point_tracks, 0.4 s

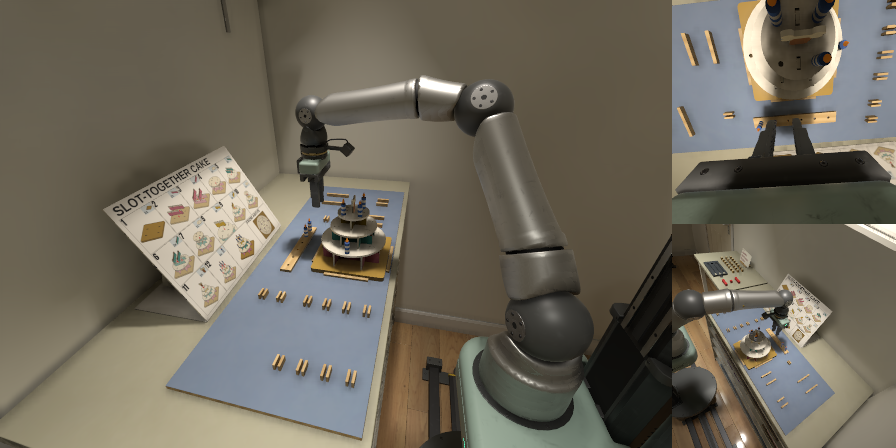R -48 -64 832, 3 87 50, -25 49 -83, 24. Base. Camera 518, -3 -86 -50
0: (314.0, 155.4, 0.772)
1: (319.4, 195.7, 0.850)
2: (314.5, 202.7, 0.813)
base: (0.000, 0.000, 0.000)

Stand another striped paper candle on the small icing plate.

0: (300.6, 173.8, 0.837)
1: (306.7, 209.5, 0.916)
2: (301.6, 216.6, 0.879)
